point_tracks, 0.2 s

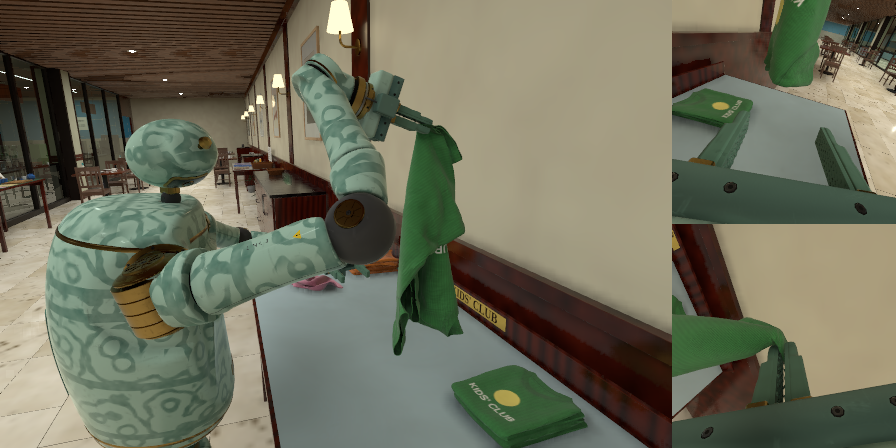R 161 -182 725, 91 25 33, 31 -94 -12, 4. L 51 146 1116, 44 32 -84, -90 13 -42, 70. Base. Camera 659, -3 -97 -23
0: (364.9, 101.3, 0.684)
1: (420.2, 130.7, 0.726)
2: (424.5, 117.9, 0.723)
10: (334.5, 257.7, 1.216)
11: (339.0, 277.6, 1.097)
12: (366.7, 271.6, 1.135)
base: (0.000, 0.000, 0.000)

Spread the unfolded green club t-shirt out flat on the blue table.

0: (364.6, 101.3, 0.684)
1: (420.1, 130.5, 0.725)
2: (424.7, 116.6, 0.722)
10: (334.6, 257.7, 1.216)
11: (339.2, 277.4, 1.097)
12: (366.9, 271.5, 1.135)
